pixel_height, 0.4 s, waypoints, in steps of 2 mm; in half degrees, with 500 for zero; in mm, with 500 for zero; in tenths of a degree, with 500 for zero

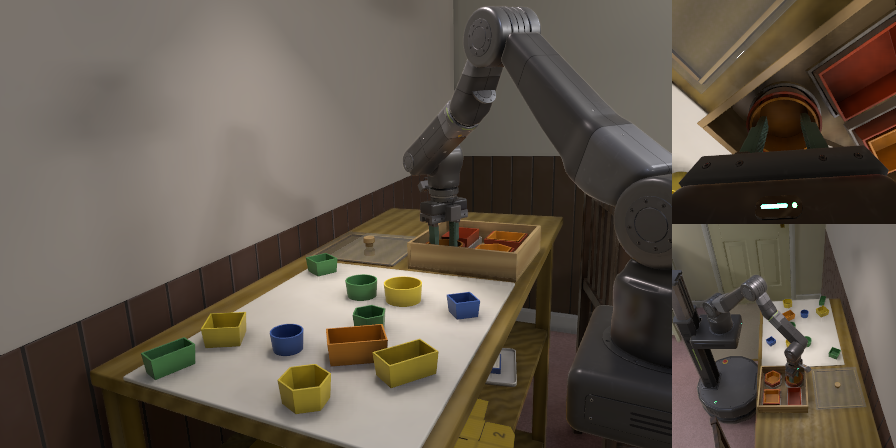R 246 382 1245, 0 100 0, 88 0 48, 47. Base. Camera 1243, -1 24 97, 100 6 0

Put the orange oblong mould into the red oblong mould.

R443243436501501500500 B500500500
